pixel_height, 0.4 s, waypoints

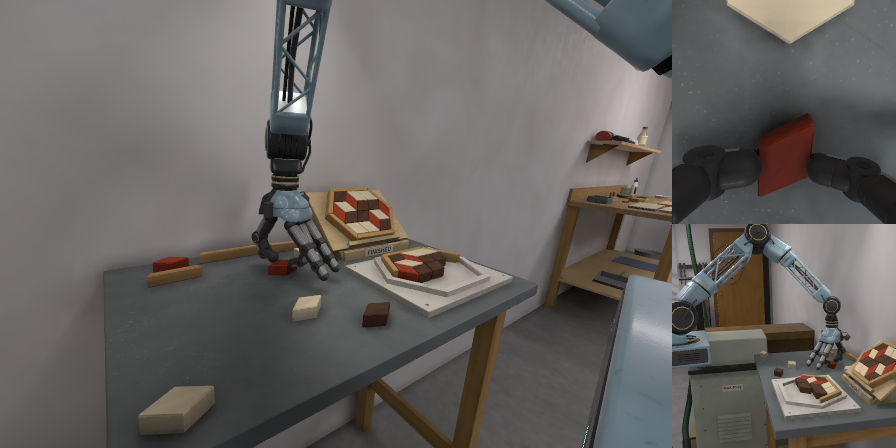R -107 271 677, 0 100 0, 90 0 -44, 31, tips 0 -28 159, 30 121 160, 0 26 161, -30 125 157. Base. Camera 295, 2 24 97, 100 -7 0

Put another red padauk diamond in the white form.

R282260028500499501486t500503497i500490508m500493496r500489509 B500500500
